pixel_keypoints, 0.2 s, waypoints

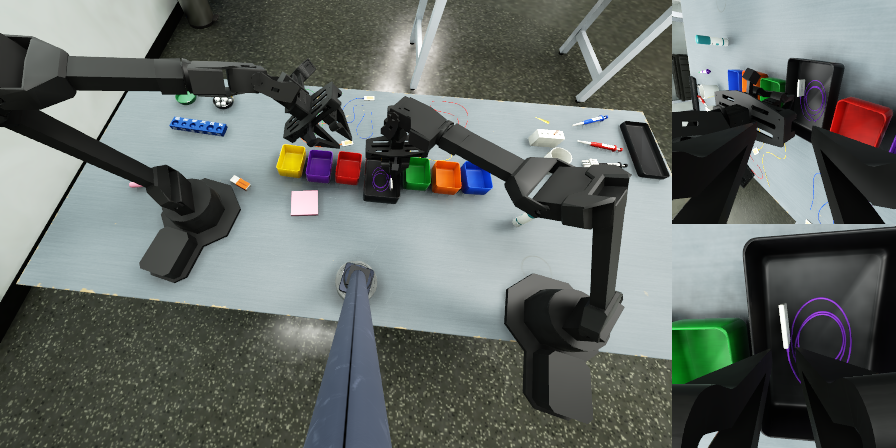R 159 -147 690, 12 41 91, -99 -3 14, 16. L 13 -186 544, 71 27 64, -70 22 68, 36. Camera 1503, 0 -38 -93

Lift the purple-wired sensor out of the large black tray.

R560374501564420500547420502 L461327501496382500514364500
